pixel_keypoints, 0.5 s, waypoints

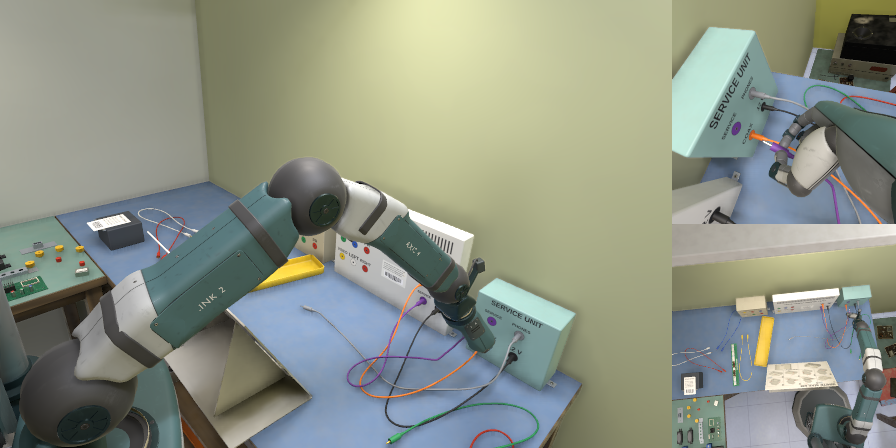R 292 238 942, 8 26 96, 56 79 -26, 0, tips 18 35 106, 20 55 108, 7 45 63. Base. Camera 720, 5 -90 -43

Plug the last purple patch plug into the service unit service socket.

R657657535640652531645664531t501510494i501490494m500500500 B500500500
